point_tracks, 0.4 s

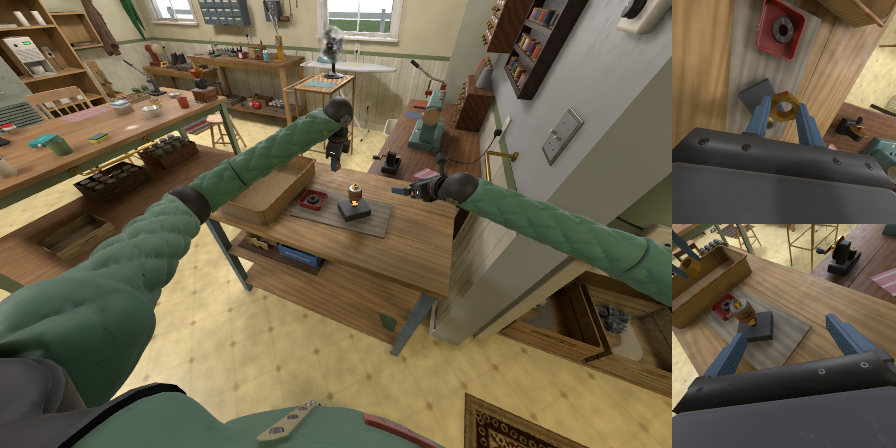R 256 -135 788, -37 -20 91, 90 -31 30, 110. L -1 -226 845, -4 49 87, 27 -84 48, 35. Base. Camera 1487, 0 -70 -71
0: (434.1, 186.5, 0.679)
1: (392.6, 189.5, 0.768)
2: (422.4, 180.0, 0.807)
10: (336.1, 137.0, 0.740)
11: (336.7, 158.0, 0.858)
12: (332.7, 168.3, 0.832)
base: (0.000, 0.000, 0.000)

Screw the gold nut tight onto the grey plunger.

0: (434.2, 186.5, 0.679)
1: (392.6, 189.5, 0.768)
2: (422.4, 180.0, 0.807)
10: (349.6, 138.7, 0.755)
11: (347.2, 166.0, 0.855)
12: (347.4, 169.4, 0.843)
